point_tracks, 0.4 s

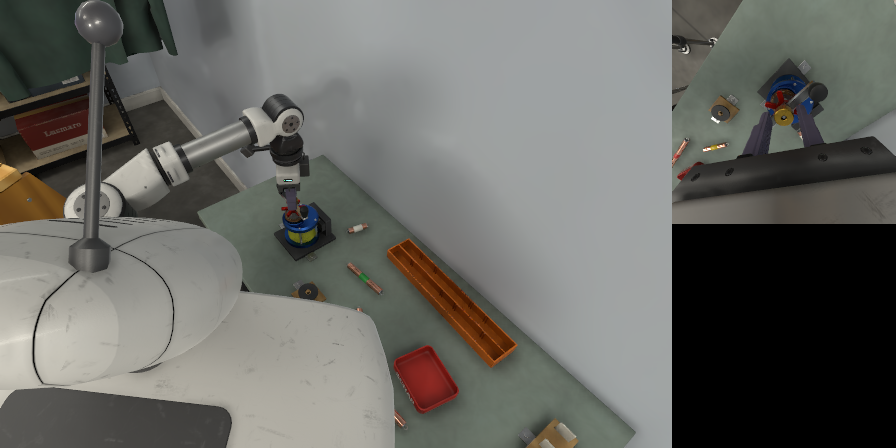R -103 -60 959, 0 67 74, -8 -74 67, 35. Camera 826, -1 -67 -74
0: (286.4, 156.8, 0.870)
1: (291.2, 205.8, 0.941)
2: (291.0, 189.2, 0.978)

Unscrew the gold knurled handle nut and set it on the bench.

0: (286.0, 157.2, 0.869)
1: (281.8, 203.5, 0.946)
2: (299.9, 191.7, 0.972)
